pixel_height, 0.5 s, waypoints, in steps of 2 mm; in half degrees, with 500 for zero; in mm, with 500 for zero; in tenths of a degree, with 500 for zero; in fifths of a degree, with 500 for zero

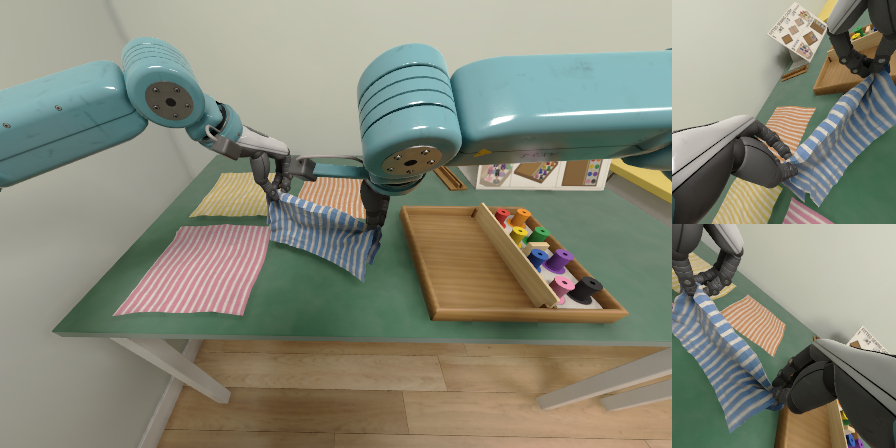R 62 248 280, 0 100 0, 25 0 97, 0, tips 15 44 122, 22 55 125, 4 53 123. L -114 245 360, 0 100 0, -57 0 -82, 0, tips 17 -42 124, 22 -55 124, 3 -47 117. Base. Head 0 42. Camera 1200, 0 67 74, 100 0 0

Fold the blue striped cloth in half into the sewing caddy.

R348226478500535500500t502514494i498488495m501498499 L275181479500535500500t501487495i499510496m501504497 B500500500
